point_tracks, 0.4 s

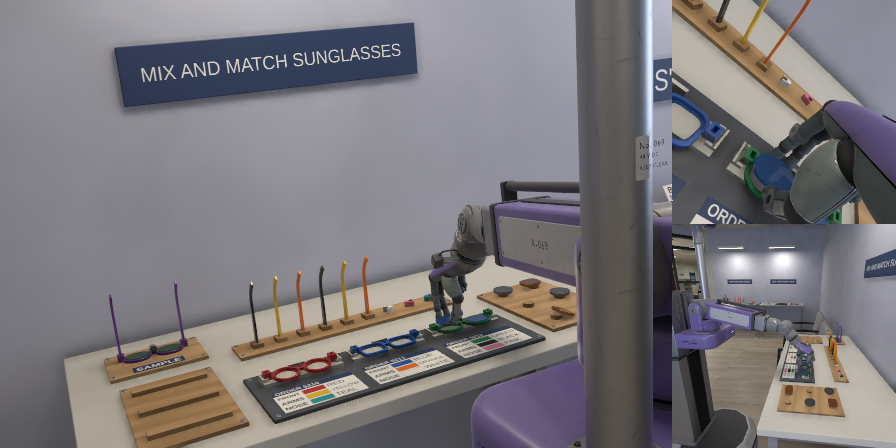R 218 178 1350, 11 97 23, -40 -17 90, 26, tips 15 25 122, 24 66 123, 6 66 123, -8 29 64, -17 31 56. Base. Camera 534, -10 -97 -22
0: (442.4, 255.4, 1.323)
1: (453.1, 317.6, 1.330)
2: (440.4, 310.9, 1.371)
3: (0.015, 0.025, 0.122)
4: (0.024, 0.066, 0.123)
5: (0.006, 0.066, 0.123)
6: (-0.008, 0.029, 0.064)
7: (-0.017, 0.031, 0.056)
base: (0.000, 0.000, 0.000)

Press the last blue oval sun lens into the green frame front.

0: (443.1, 255.0, 1.324)
1: (451.7, 316.1, 1.337)
2: (443.1, 311.6, 1.365)
3: (0.017, 0.041, 0.117)
4: (0.023, 0.057, 0.121)
5: (0.006, 0.060, 0.121)
6: (-0.008, 0.029, 0.063)
7: (-0.016, 0.030, 0.058)
